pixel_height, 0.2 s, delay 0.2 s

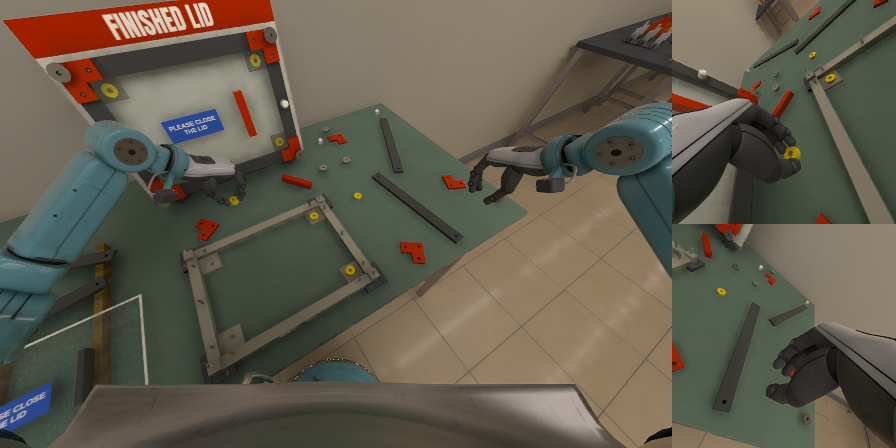R 321 362 337, 0 100 0, -31 0 95, 22, tips 15 28 125, 24 65 126, 6 65 125. L -254 413 367, -1 100 1, -69 0 -73, 16, tips 15 -31 124, 24 -61 125, 6 -62 125. Base. Head 0 55. Camera 500, 0 82 57, 100 0 0

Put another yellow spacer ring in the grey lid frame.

R482192138500500500501t500500500i500500500m500500500 L219213088500535500485t501495499i499502500m500502499 B500500500 E501500
